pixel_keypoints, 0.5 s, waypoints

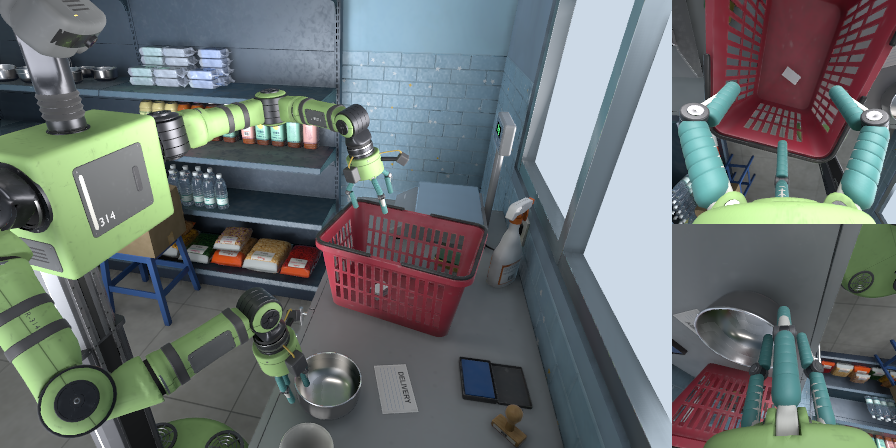R -86 333 842, 21 80 56, -92 35 -16, 36. L 108 -51 1061, 31 82 48, 25 42 -87, 102. Camera 770, 0 -87 -49

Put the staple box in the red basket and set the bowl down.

R419637429461684440414715430 L528408500
